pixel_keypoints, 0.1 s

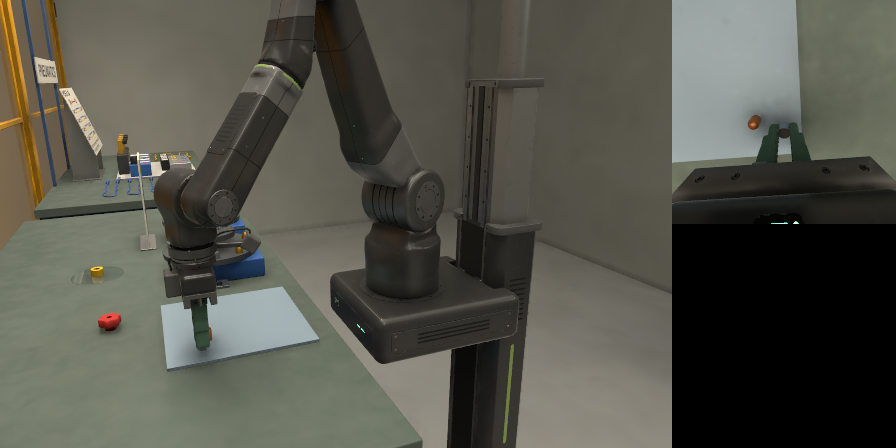R -209 174 799, 2 96 28, 35 25 -90, 15. Base. Camera 417, -2 -96 -27

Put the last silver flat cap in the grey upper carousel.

R358528506365631502367643509
